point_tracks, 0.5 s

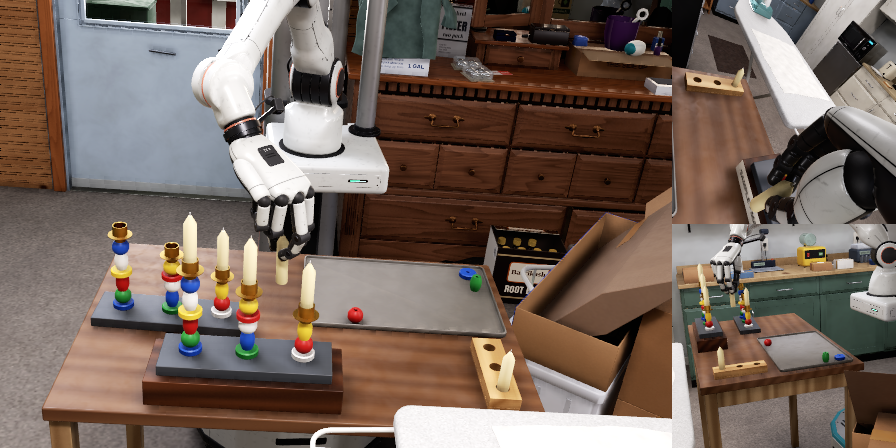R -93 36 1357, -5 90 43, 72 34 -60, 11, tips 22 50 177, 34 82 178, 9 83 179, -14 60 80, -31 60 72. Camera 874, 8 -89 -45
0: (283.2, 179.7, 1.305)
1: (275.4, 240.3, 1.367)
2: (287.6, 246.6, 1.348)
3: (0.022, 0.050, 0.177)
4: (0.034, 0.082, 0.178)
5: (0.009, 0.083, 0.179)
6: (-0.014, 0.060, 0.080)
7: (-0.031, 0.060, 0.072)

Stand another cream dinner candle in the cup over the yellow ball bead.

0: (213.4, 156.3, 1.330)
1: (210.4, 217.4, 1.389)
2: (217.5, 221.3, 1.377)
3: (0.022, 0.061, 0.174)
4: (0.033, 0.076, 0.176)
5: (0.009, 0.077, 0.176)
6: (-0.015, 0.060, 0.080)
7: (-0.030, 0.060, 0.072)
